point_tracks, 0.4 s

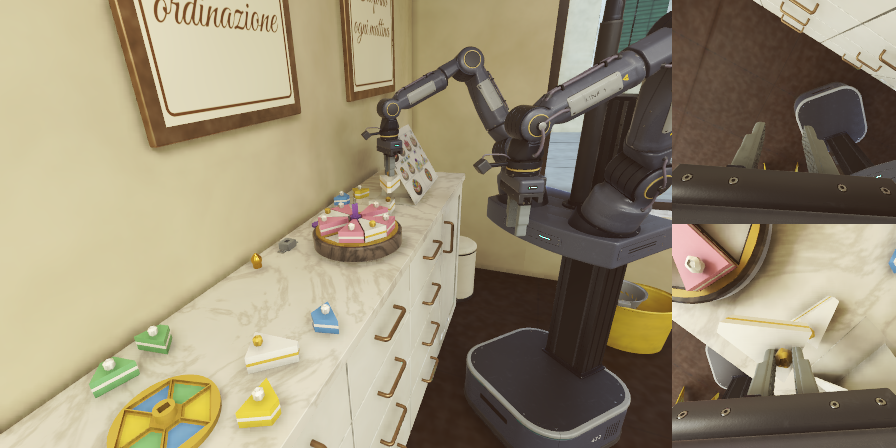R 197 -190 1309, 7 92 39, -35 -34 87, 18. L 402 4 799, 8 92 38, 8 -39 92, 42. Base. Camera 516, -8 -92 -38
0: (388.1, 138.1, 1.263)
1: (391.1, 172.4, 1.293)
2: (386.2, 170.2, 1.326)
10: (521.0, 172.6, 0.754)
11: (509.7, 219.7, 0.828)
12: (520.4, 230.5, 0.771)
base: (0.000, 0.000, 0.000)

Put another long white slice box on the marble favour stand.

0: (388.2, 138.0, 1.263)
1: (390.9, 172.1, 1.295)
2: (386.5, 170.2, 1.324)
10: (521.1, 172.5, 0.754)
11: (509.7, 219.5, 0.828)
12: (520.4, 230.4, 0.771)
base: (0.062, 0.077, -0.165)
